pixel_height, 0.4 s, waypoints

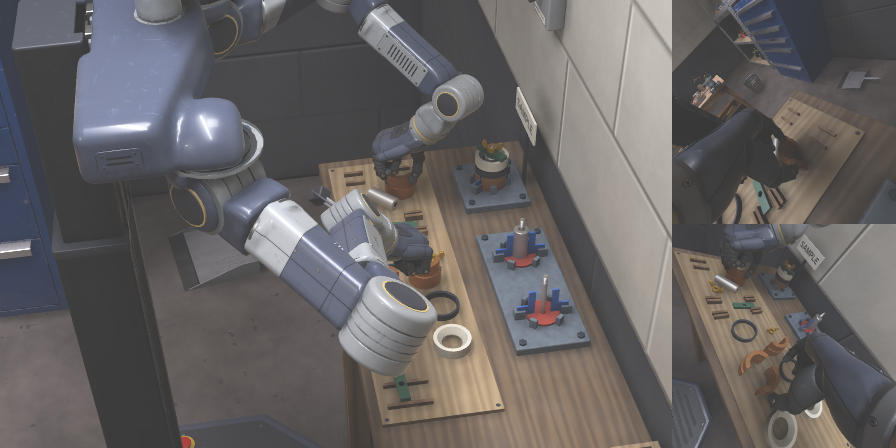R 39 1219 1311, -5 100 6, 74 0 68, 36, tips 15 12 124, 14 82 126, 7 44 74, -10 40 66, -21 39 59. L 56 1254 1618, 2 100 7, 96 0 -29, 24, tips 15 -19 124, 15 -72 125, 7 -44 72, -10 -41 64, -21 -39 58. Base. Camera 1299, -3 64 76, 100 5 0

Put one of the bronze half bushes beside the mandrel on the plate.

R394275080t500500500i500500500m500499499r500500500l500500500 L397172050499501500485t503469491i505530490m500500496r500500495l501500496 B500500500
